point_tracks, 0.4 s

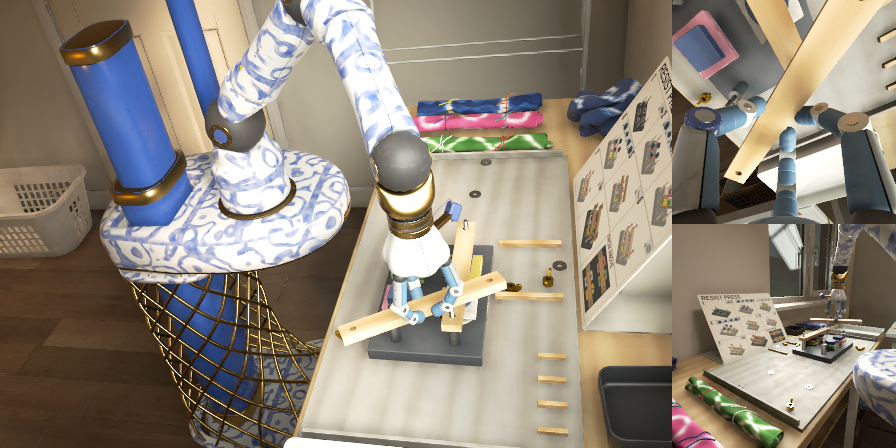R 129 120 987, 19 78 59, 29 53 -80, 27, tips 0 -28 147, 13 13 143, -14 13 143. Base. Camera 830, -18 -79 -58
0: (413.1, 242.0, 0.916)
1: (417.2, 295.3, 1.006)
2: (429.8, 315.6, 0.968)
3: (0.000, -0.028, 0.147)
4: (0.013, 0.013, 0.143)
5: (-0.014, 0.013, 0.143)
base: (0.000, 0.000, 0.000)

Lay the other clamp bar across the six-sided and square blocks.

0: (401.3, 189.7, 0.998)
1: (398.0, 249.4, 1.078)
2: (416.7, 253.9, 1.063)
3: (0.000, -0.013, 0.142)
4: (0.007, 0.004, 0.139)
5: (-0.008, 0.004, 0.140)
